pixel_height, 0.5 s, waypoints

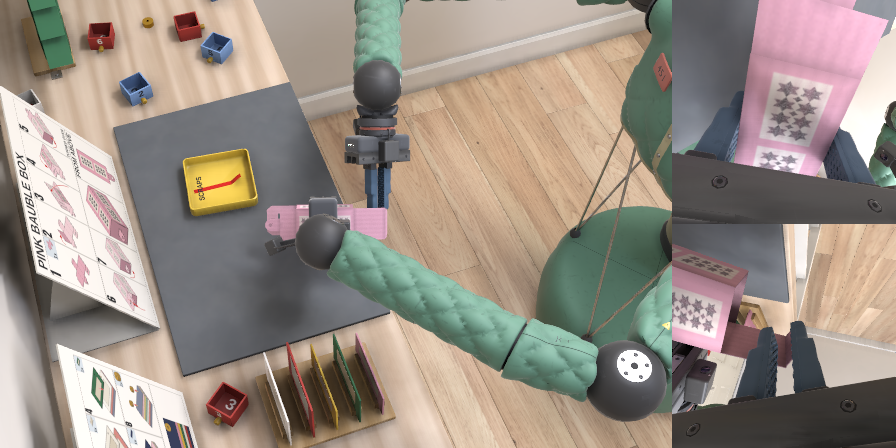R 53 1415 1071, 0 71 -71, 83 39 39, 13. L -42 1437 1046, -1 71 70, -1 -70 71, 56. Base. Camera 1534, -1 81 59, 100 1 0

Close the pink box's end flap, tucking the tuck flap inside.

R386194156500512487519 L323221097500500500492 B500500500
